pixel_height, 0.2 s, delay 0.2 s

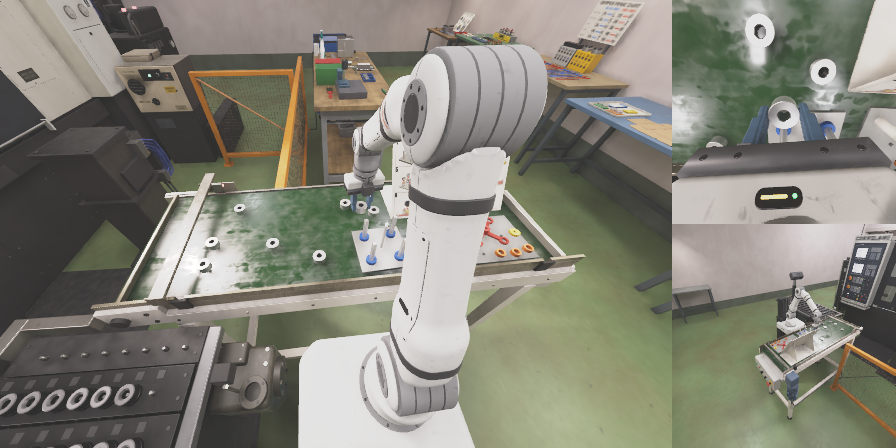R 82 507 535, 0 100 0, 97 0 24, 39. Base. Head -6 48. Camera 597, 0 74 67, 100 0 0

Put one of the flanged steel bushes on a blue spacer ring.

R366206139500500500461
